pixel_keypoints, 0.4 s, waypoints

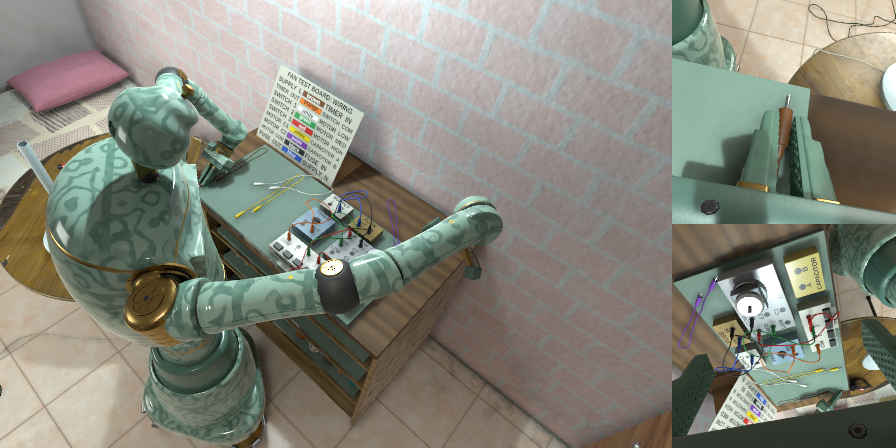R 191 67 962, -33 35 88, -73 49 -47, 110. L -478 -154 1526, -56 82 11, -74 -55 39, 10. Base. Camera 1948, 7 -63 -77

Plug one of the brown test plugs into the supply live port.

R612517500 L385388487366428488369431491 B500500500
